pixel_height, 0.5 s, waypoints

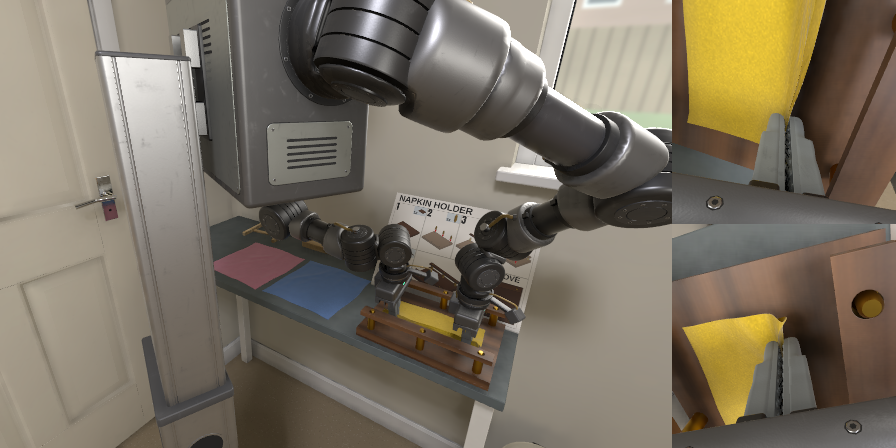R 314 525 635, 11 98 16, -52 20 -83, 2. L 163 524 728, 12 98 18, -52 22 -82, 2. Base. Camera 576, 1 37 93, 100 -3 0

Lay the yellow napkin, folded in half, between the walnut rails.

R465340049500500500498 L392313049499500500498 B500500500
